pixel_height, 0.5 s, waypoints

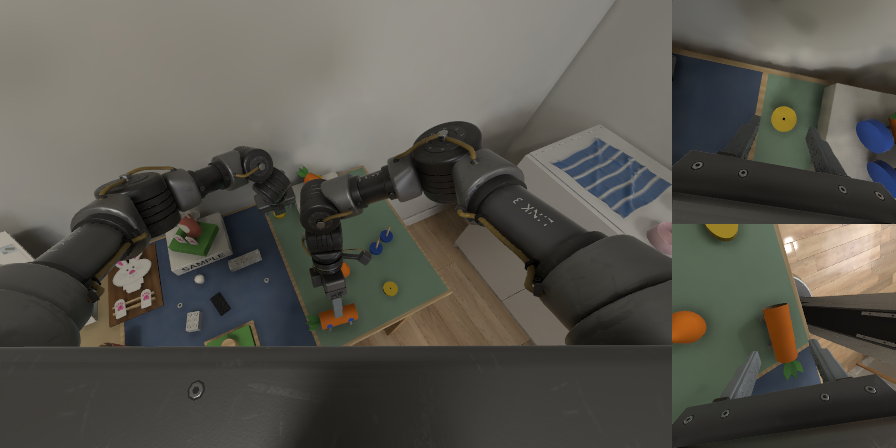R -5 676 188, 9 90 -42, 27 -43 -86, 68. L -189 716 502, -13 94 32, 92 -1 39, 64. Base. Head 0 58. Camera 770, 0 85 52, 100 0 0

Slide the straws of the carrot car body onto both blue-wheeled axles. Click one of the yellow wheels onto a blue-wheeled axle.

R337312043502501496500 L278210020500499501500 B500500500
